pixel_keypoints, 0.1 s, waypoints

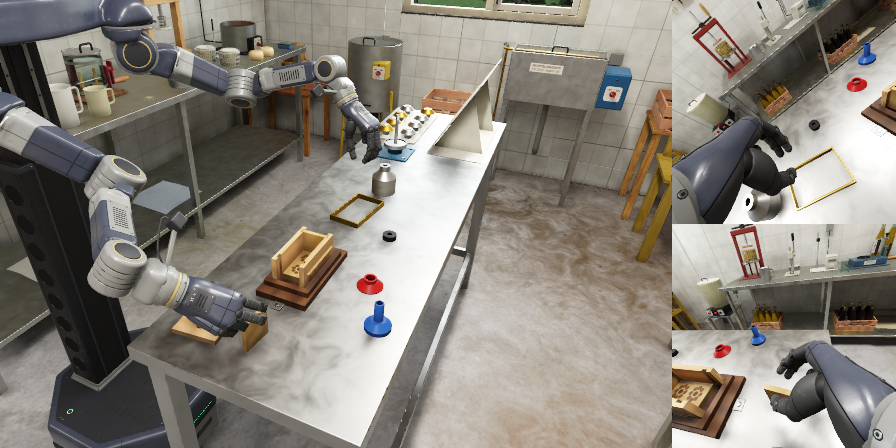R -157 150 850, 35 31 88, 85 29 -44, 31, tips 15 24 124, 23 70 126, 6 70 125, -10 40 66, -21 39 59. L 64 -178 1237, -5 89 45, -84 -28 46, 23, tips 15 -28 124, 24 -66 125, 6 -66 125, -10 -40 66, -21 -39 59. Base. Camera 669, 1 -85 -53

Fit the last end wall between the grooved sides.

R373605500401614501425631498t500500500i500500500m500500500r500500500l500500500 L526330500515395501531401498t500500500m500500500r500500500l500500499 B500500500
